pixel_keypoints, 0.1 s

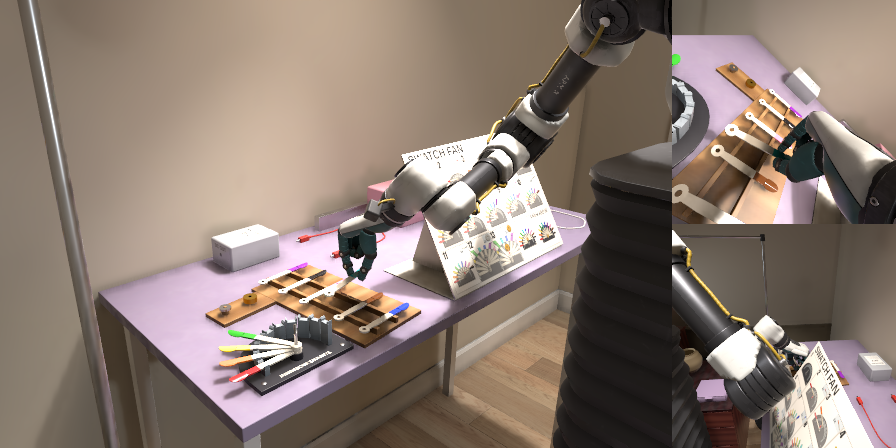R 37 88 1026, -4 92 38, -78 -27 57, 2, tips 15 34 125, 16 58 126, 6 44 71, -10 41 63, -22 40 57. Base. Camera 508, -1 -94 -34

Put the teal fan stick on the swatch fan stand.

R509456465508551469500548463t501504499i500497499m500500500r500500500l500500501 B500500500
